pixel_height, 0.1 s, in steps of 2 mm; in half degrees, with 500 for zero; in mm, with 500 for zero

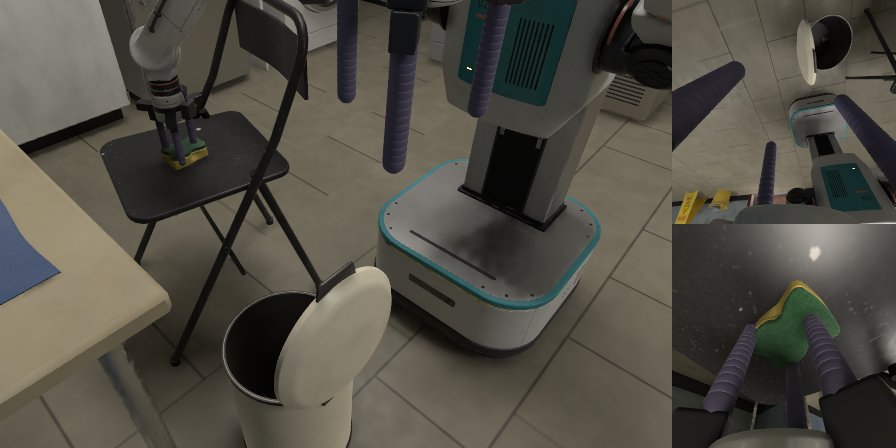R -368 613 962, 0 100 0, 69 0 73, 59. L 58 189 355, 0 100 0, -72 0 69, 116. Camera 1089, 0 66 75, 100 0 0

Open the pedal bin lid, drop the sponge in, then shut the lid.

R180151239500500500495 L405114450500500500500
